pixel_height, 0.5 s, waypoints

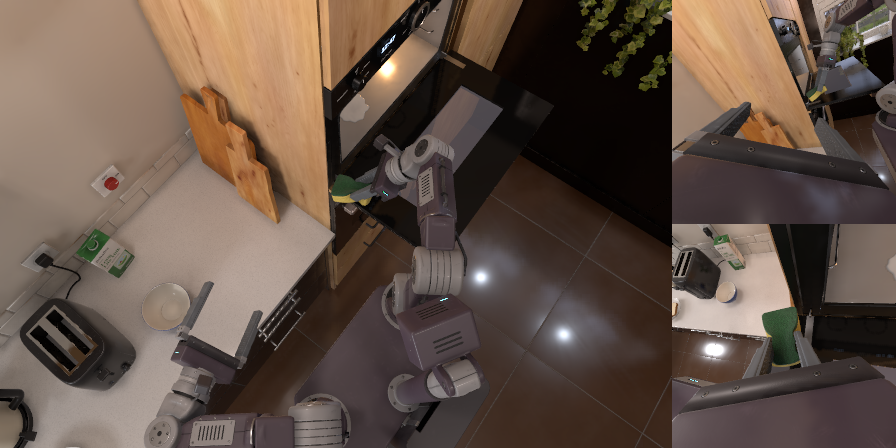R 46 1111 518, -56 83 8, 31 11 94, 36. L -216 958 199, 31 17 94, 70 62 -35, 110. Camera 1554, -1 93 36, 100 1 0

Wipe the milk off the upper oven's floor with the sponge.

R378140519516523510498 L232302595500500500500
